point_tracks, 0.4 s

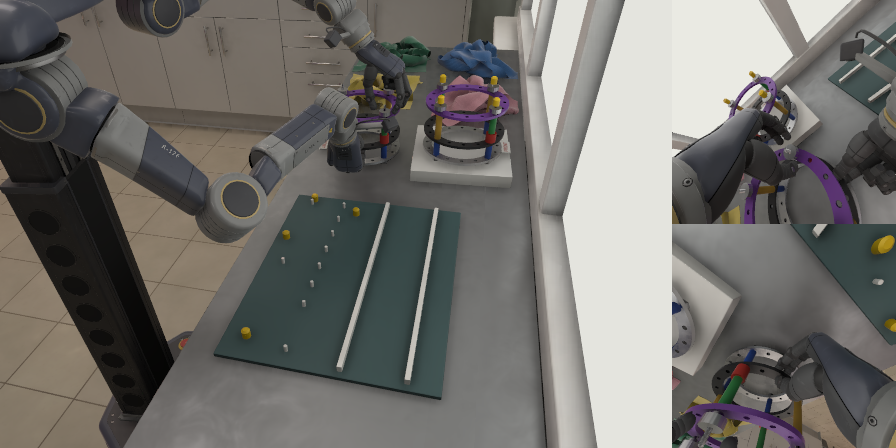R 53 -176 1176, 20 -34 92, -2 94 35, 0, tips 14 39 123, 23 53 125, 6 52 126, -10 43 56, -22 42 51. L 109 -265 1132, 4 78 62, -95 -17 28, 35, tips 15 -22 125, 24 -72 126, 7 -72 126, -10 -40 66, -21 -39 59. Base. Camera 641, -4 -79 -62
0: (348.7, 158.8, 1.066)
1: (358.0, 142.9, 1.173)
2: (357.8, 151.5, 1.180)
3: (0.014, 0.039, 0.123)
4: (0.023, 0.053, 0.125)
5: (0.006, 0.052, 0.126)
6: (-0.010, 0.043, 0.056)
7: (-0.022, 0.042, 0.051)
10: (384.8, 50.9, 1.057)
11: (371.8, 103.0, 1.139)
12: (395.7, 105.6, 1.124)
13: (0.015, -0.022, 0.125)
14: (0.024, -0.072, 0.126)
15: (0.007, -0.072, 0.126)
16: (-0.010, -0.040, 0.066)
17: (-0.021, -0.039, 0.059)
base: (0.000, 0.000, 0.000)

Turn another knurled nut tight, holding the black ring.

0: (348.9, 158.5, 1.066)
1: (358.1, 142.9, 1.173)
2: (357.8, 151.4, 1.180)
3: (0.016, 0.064, 0.112)
4: (0.022, 0.045, 0.122)
5: (0.004, 0.028, 0.107)
10: (385.0, 50.7, 1.058)
11: (372.9, 106.8, 1.124)
12: (395.0, 101.8, 1.139)
